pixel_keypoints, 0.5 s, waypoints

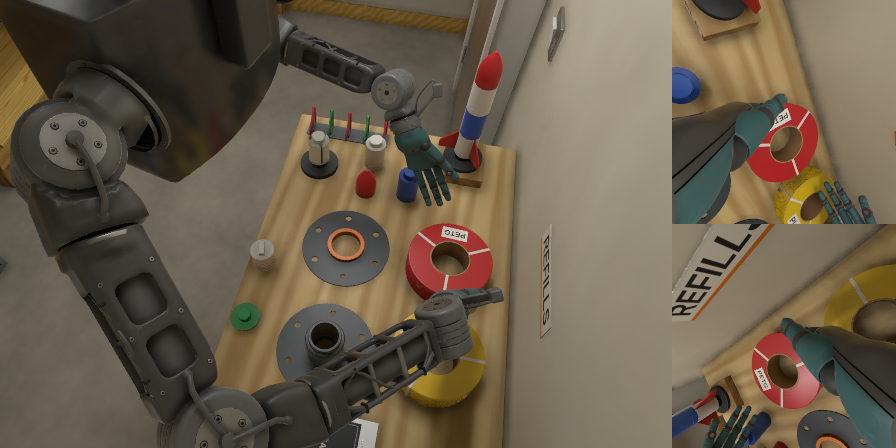R 217 72 941, 2 -72 70, 43 64 64, 28, tips 55 104 75, 26 141 100, 5 153 102, -18 145 97. L 200 -62 1037, 17 92 -36, -39 -28 -88, 28, tips 55 -104 75, 26 -141 100, 5 -154 102, -18 -145 98. Base. Camera 1026, 0 -54 -84

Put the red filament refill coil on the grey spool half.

R620642578606552571614576572t500500500i500503496m500500500r500500500 L585411532595480532601491536t500500500i500497496m500501501r500500500 B500500500
